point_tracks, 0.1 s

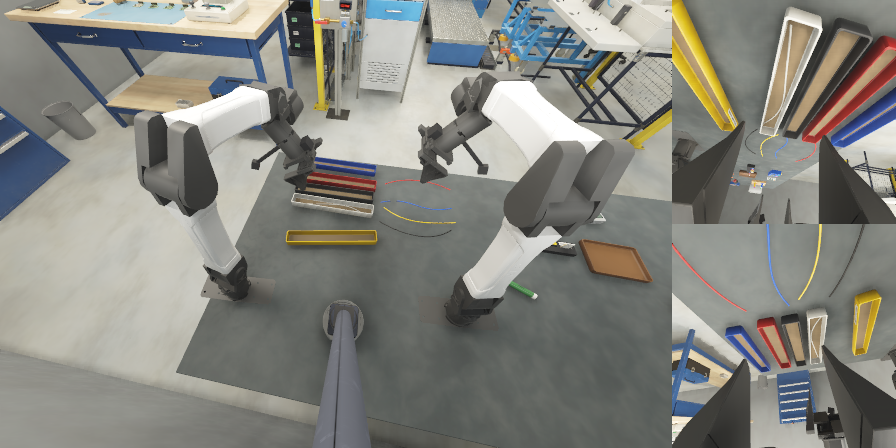R 256 -154 650, -53 35 78, -19 84 -51, 73. L -96 -140 683, 51 51 69, 14 -84 52, 75. Camera 1431, 0 -53 -85
0: (463.5, 144.3, 0.557)
1: (423.2, 158.9, 0.673)
2: (423.5, 182.0, 0.626)
10: (276.6, 147.6, 0.600)
11: (306.8, 166.0, 0.708)
12: (300.3, 188.8, 0.658)

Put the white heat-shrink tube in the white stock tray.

0: (463.5, 144.4, 0.557)
1: (423.2, 159.0, 0.673)
2: (423.5, 182.0, 0.626)
10: (276.2, 147.9, 0.598)
11: (306.3, 166.8, 0.706)
12: (299.6, 189.4, 0.656)
